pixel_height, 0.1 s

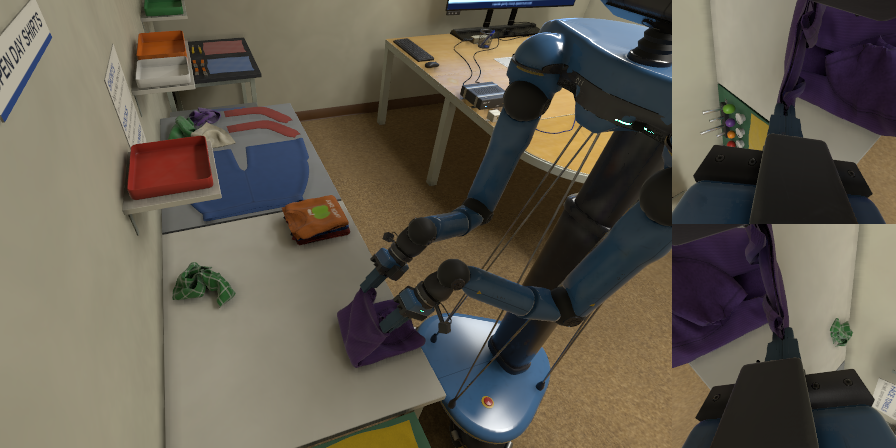R 112 882 691, -61 75 -25, -72 -66 -23, 4. L 156 882 565, -64 75 -17, 70 66 26, 4. Base. Camera 1023, 2 68 73, 100 -3 0

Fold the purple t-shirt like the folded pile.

R375286131497500507496 L396325130498499507496
